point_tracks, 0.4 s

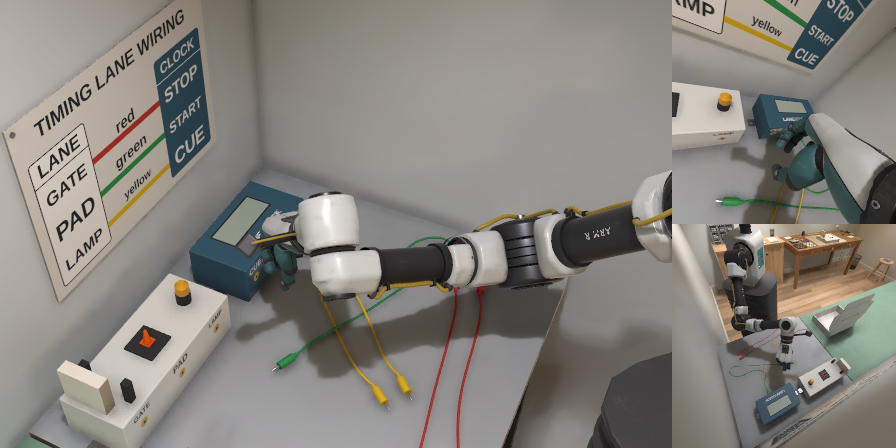R -85 74 1269, -10 72 69, -42 -65 63, 24, tips 15 27 124, 24 66 125, 6 67 125, -10 40 66, -21 39 60. Base. Camera 1052, 1 -73 -68
0: (282.8, 214.0, 1.187)
1: (284.0, 282.6, 1.255)
2: (272.9, 262.2, 1.283)
3: (0.015, 0.027, 0.124)
4: (0.024, 0.066, 0.125)
5: (0.006, 0.067, 0.125)
6: (-0.010, 0.040, 0.066)
7: (-0.021, 0.039, 0.060)
base: (0.000, 0.000, 0.000)

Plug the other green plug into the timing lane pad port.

0: (282.8, 217.2, 1.191)
1: (284.0, 285.5, 1.259)
2: (272.9, 264.9, 1.288)
3: (0.014, 0.027, 0.124)
5: (0.006, 0.068, 0.125)
6: (-0.010, 0.040, 0.065)
